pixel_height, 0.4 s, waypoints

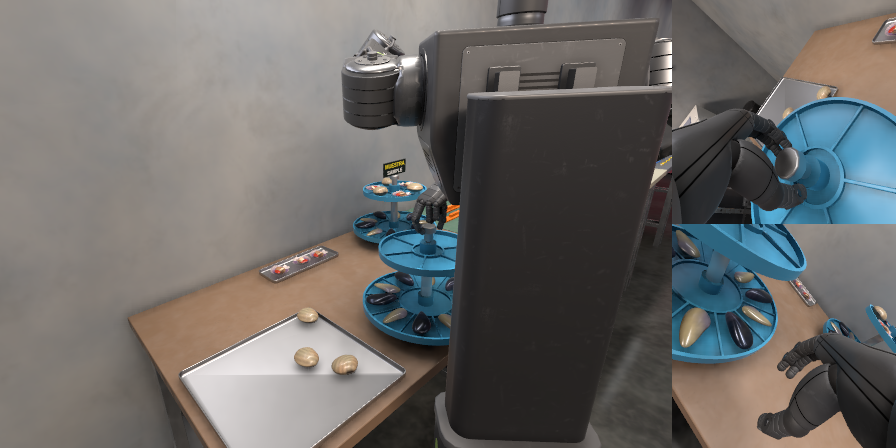R 407 433 888, 0 100 0, -87 0 50, 49, tips 13 9 104, 20 70 105, 5 70 105, -8 34 55, -18 33 50. L 202 319 797, 2 100 -2, 92 -1 38, 38, tips 12 -14 104, 20 -65 105, 6 -66 105, -8 -34 55, -18 -33 49. Base. Camera 566, -2 35 94, 100 5 0

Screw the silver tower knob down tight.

R498251132500500500501t500500500i500500500m500500500l500500500 L429226247498389502499t501500500i500500500m500501500r500500500l500500500 B500500500
